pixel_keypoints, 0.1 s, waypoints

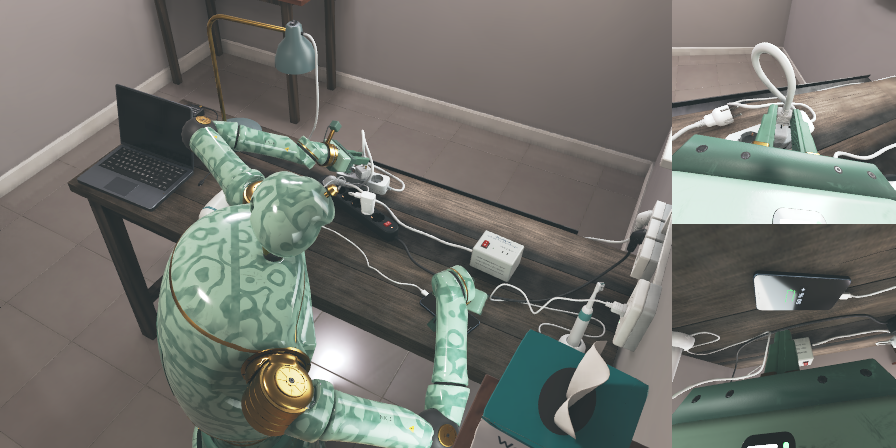R 305 180 1421, 32 24 92, -86 -34 39, 0. L 77 -195 1784, 76 0 65, 53 59 -61, 20. Base. Camera 2029, -2 -72 -70

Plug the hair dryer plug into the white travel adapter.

R621602500 L494398502526405505523399498 B500500500
